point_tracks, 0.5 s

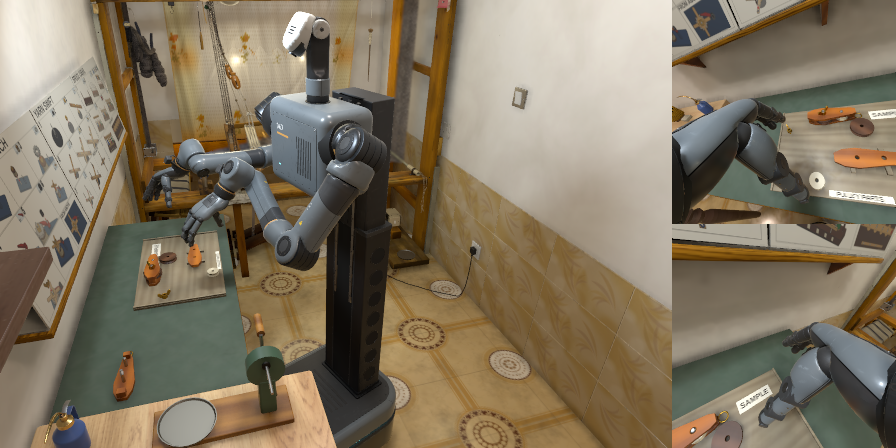R -624 -82 1595, -23 97 9, -82 -25 52, 96, tips 17 -13 122, 29 106 123, 6 107 125, -18 107 121. L -410 19 1401, -18 76 63, 72 -33 60, 96, tips 17 13 122, 29 -106 123, 6 -107 125, -18 -107 121. Base. Camera 872, 2 -88 -47
0: (164.1, 166.1, 1.584)
1: (167.8, 203.2, 1.565)
2: (147.5, 196.0, 1.625)
3: (0.017, -0.013, 0.122)
4: (0.029, 0.106, 0.123)
5: (0.006, 0.107, 0.125)
6: (-0.018, 0.107, 0.121)
10: (202.0, 198.2, 1.326)
11: (218.8, 222.8, 1.436)
12: (185.0, 235.6, 1.366)
13: (0.017, 0.013, 0.122)
14: (0.029, -0.106, 0.123)
15: (0.006, -0.107, 0.125)
16: (-0.018, -0.107, 0.121)
base: (0.000, 0.000, 0.000)

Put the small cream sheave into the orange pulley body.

0: (165.4, 172.5, 1.596)
1: (169.1, 209.4, 1.577)
2: (148.9, 202.0, 1.637)
10: (203.0, 205.7, 1.337)
11: (219.7, 229.5, 1.447)
12: (186.1, 242.5, 1.377)
14: (0.029, -0.106, 0.124)
